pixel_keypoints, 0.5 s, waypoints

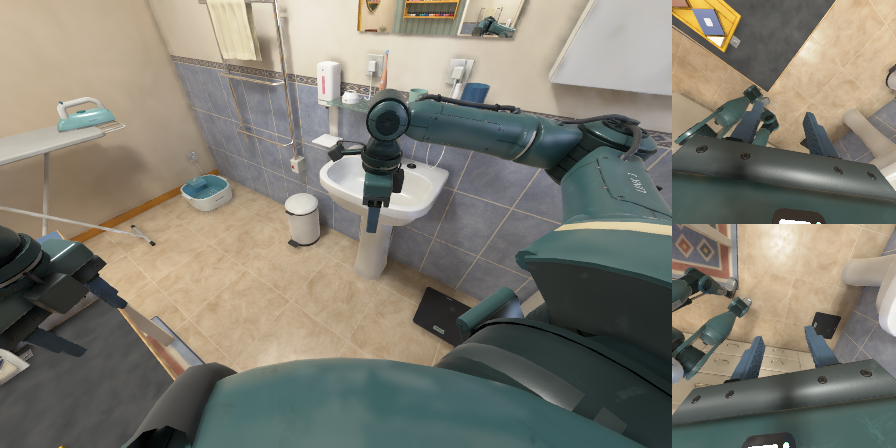R 79 -16 487, 1 72 69, 17 -68 71, 57. L -345 143 321, 0 73 69, 16 -68 72, 57. Base. Camera 1408, 0 -72 -69

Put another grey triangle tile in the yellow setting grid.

R542414501534506500536471501 L179575503283610501233690500 B587435620
